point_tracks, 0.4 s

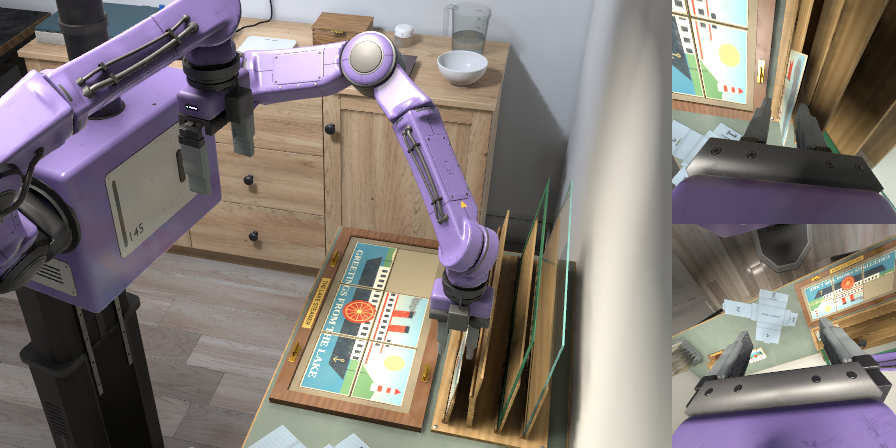R -150 -79 1062, 1 81 59, 45 -53 72, 94. L 201 204 1340, 0 80 60, 97 15 -21, 36. Base. Camera 1068, -1 -81 -59
0: (212.5, 80.7, 0.990)
1: (196.6, 184.9, 1.021)
2: (244.5, 143.5, 1.102)
10: (462.1, 291.0, 1.268)
11: (472.3, 348.2, 1.334)
12: (438.9, 342.1, 1.346)
base: (0.000, 0.000, 0.000)

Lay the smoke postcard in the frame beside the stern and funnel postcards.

0: (212.1, 80.5, 0.990)
1: (196.3, 184.7, 1.021)
2: (244.2, 143.3, 1.102)
10: (460.8, 299.6, 1.279)
11: (471.4, 355.9, 1.345)
12: (438.2, 349.8, 1.357)
